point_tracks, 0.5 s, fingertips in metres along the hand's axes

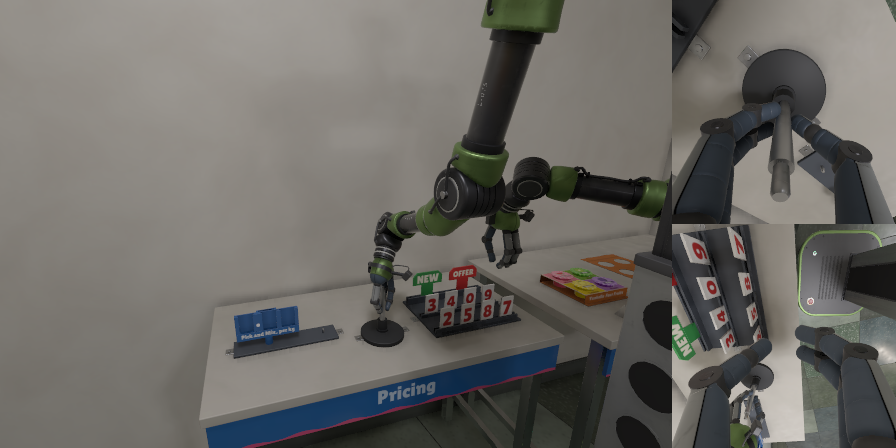R 427 94 884, 3 96 27, 26 26 -93, 23, tips 0 -21 145, 12 19 147, -12 19 147. L 134 242 983, 3 96 28, -55 25 -80, 11, tips 0 14 145, 12 -12 147, -12 -15 147. Base. Camera 1337, -3 -96 -27
0: (502.1, 214.5, 0.852)
1: (491.4, 255.7, 0.905)
2: (503.0, 261.6, 0.864)
3 thumb: (0.000, -0.021, 0.145)
4 index: (0.012, 0.019, 0.147)
5 middle: (-0.012, 0.019, 0.147)
10: (381.1, 267.9, 0.949)
11: (378.6, 308.0, 0.970)
12: (383.2, 303.2, 0.995)
13 thumb: (0.000, 0.014, 0.145)
14 index: (0.012, -0.012, 0.147)
15 middle: (-0.012, -0.015, 0.147)
base: (0.000, 0.000, 0.000)

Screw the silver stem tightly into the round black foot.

0: (502.1, 214.5, 0.851)
1: (491.4, 255.7, 0.904)
2: (503.1, 261.6, 0.864)
4 index: (0.012, 0.020, 0.147)
5 middle: (-0.012, 0.020, 0.147)
10: (382.1, 267.3, 0.949)
11: (385.5, 306.9, 0.972)
12: (378.1, 303.6, 0.991)
13 thumb: (0.000, 0.012, 0.143)
14 index: (0.012, -0.009, 0.147)
15 middle: (-0.012, -0.016, 0.146)
